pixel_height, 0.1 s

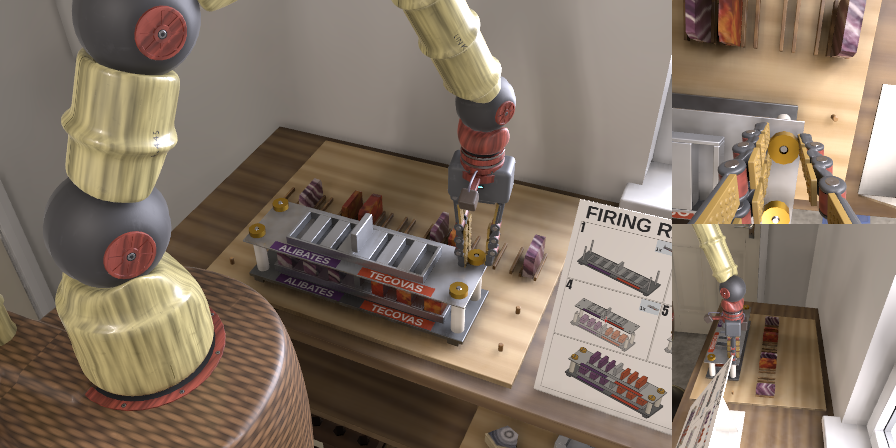R 166 824 916, 0 100 0, 94 0 -33, 26. Base. Camera 956, -5 63 77, 100 8 0

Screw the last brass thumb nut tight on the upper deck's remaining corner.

R476251132500557499474 B500500500
